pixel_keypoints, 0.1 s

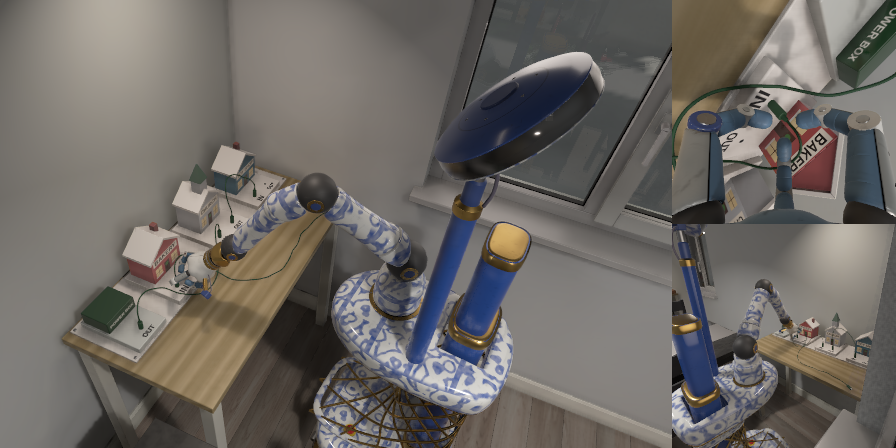R -466 163 1526, -75 40 53, -64 -63 -44, 30, tips 0 -23 133, 20 12 132, -20 12 132. Base. Camera 1277, 9 -72 -68

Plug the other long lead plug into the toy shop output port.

R378549497361578498347565498t500500501i500500501m499500500 B500500500
